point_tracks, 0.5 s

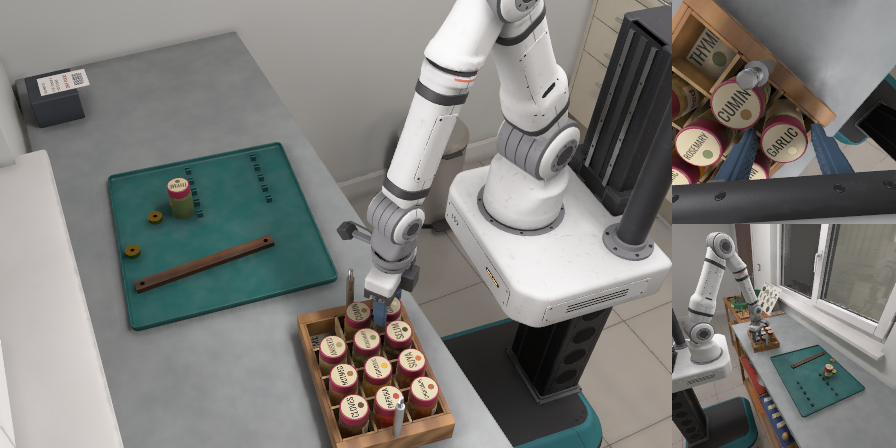R 91 144 1243, 0 70 71, 45 -63 63, 55. Base. Camera 1071, 0 -70 -71
0: (390.9, 259.4, 1.158)
1: (377.9, 320.5, 1.220)
2: (395.4, 290.2, 1.267)
base: (0.000, 0.000, 0.000)

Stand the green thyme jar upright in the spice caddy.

0: (367.4, 224.6, 1.126)
1: (357.8, 290.0, 1.187)
2: (371.6, 258.6, 1.236)
